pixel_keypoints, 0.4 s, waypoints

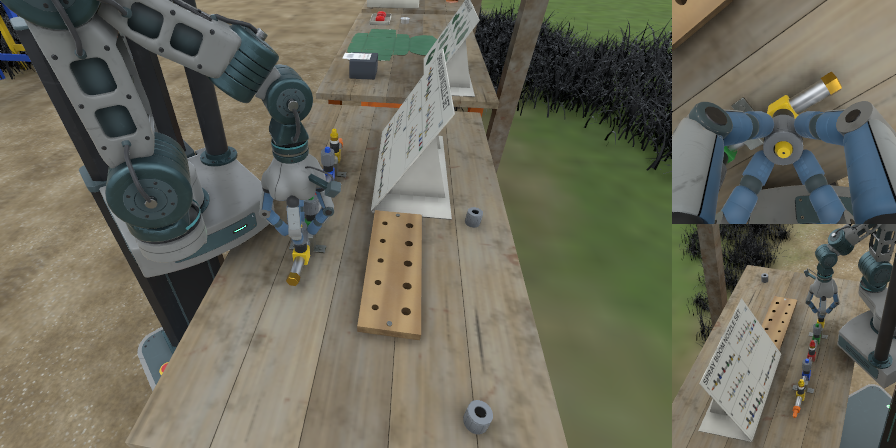R -73 6 738, 1 76 65, -100 3 -2, 32, tips 0 -26 158, 26 0 157, 0 25 158, -26 0 158. Base. Camera 588, -2 -76 -65

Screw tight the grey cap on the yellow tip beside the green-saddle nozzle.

R456425500470502499453504500t500512495i484500494m500482492r517500493 B500500500
